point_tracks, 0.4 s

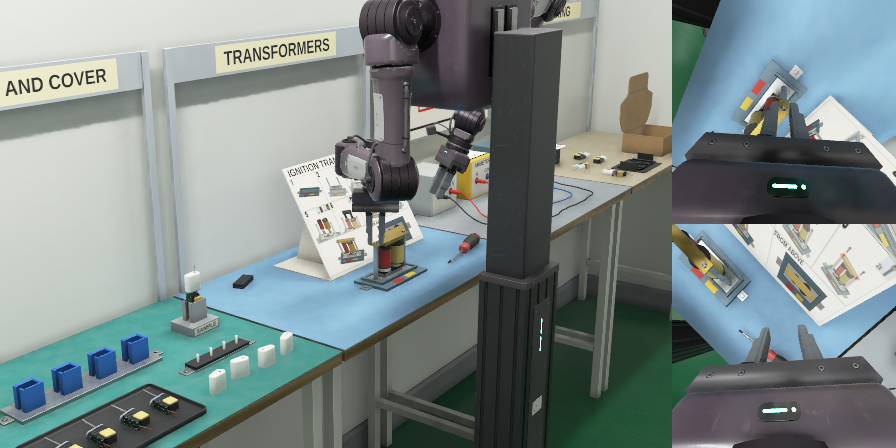R 270 -87 2375, -40 90 17, -22 -28 93, 40. L 95 36 2140, 1 96 29, -100 -1 6, 15. Base. Camera 774, -1 -96 -29
0: (454.9, 149.5, 2.354)
1: (439.8, 193.3, 2.347)
2: (432.4, 187.9, 2.403)
10: (374.8, 189.9, 2.105)
11: (367.3, 238.0, 2.141)
12: (381.9, 238.1, 2.139)
base: (0.000, 0.000, 0.000)

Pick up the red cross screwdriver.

0: (455.8, 150.7, 2.352)
1: (440.4, 195.0, 2.343)
2: (433.4, 188.2, 2.411)
10: (375.0, 187.8, 2.104)
11: (366.0, 235.9, 2.140)
12: (383.6, 236.1, 2.138)
